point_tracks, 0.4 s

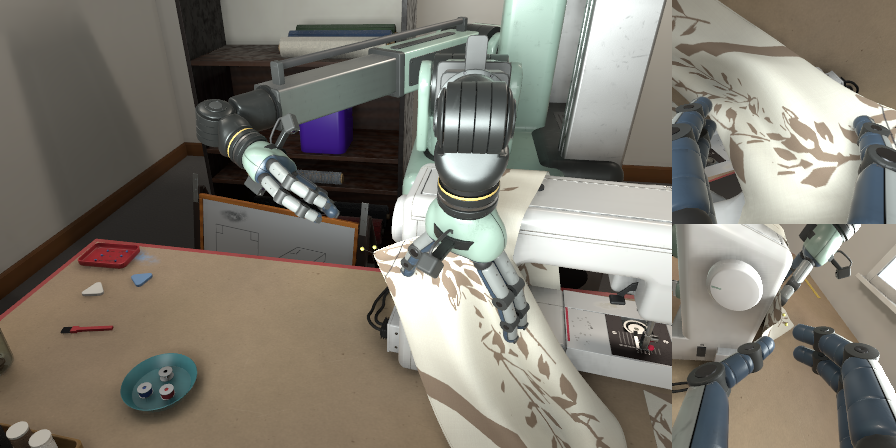R -19 -22 690, 71 57 -41, -47 -5 -88, 17, tips 0 -18 146, 12 16 147, -12 16 147. L 150 86 600, 11 74 67, -74 -39 55, 126, tips 0 76 145, 12 -74 147, -12 -74 147. Camera 573, -4 -87 -50
0: (265.5, 162.6, 0.739)
1: (327.8, 208.2, 0.706)
2: (314.8, 206.2, 0.674)
3: (0.000, -0.018, 0.146)
4: (0.012, 0.016, 0.147)
5: (-0.012, 0.016, 0.147)
10: (464.2, 220.6, 0.520)
11: (408.9, 267.2, 0.640)
12: (514.3, 323.6, 0.559)
13: (0.000, 0.076, 0.145)
14: (0.012, -0.074, 0.147)
15: (-0.012, -0.074, 0.147)

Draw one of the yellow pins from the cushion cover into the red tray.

0: (287.0, 181.0, 0.714)
1: (352.7, 230.0, 0.683)
2: (340.6, 229.2, 0.650)
10: (464.3, 220.4, 0.520)
11: (409.2, 266.7, 0.641)
12: (514.1, 323.6, 0.560)
13: (0.000, 0.078, 0.144)
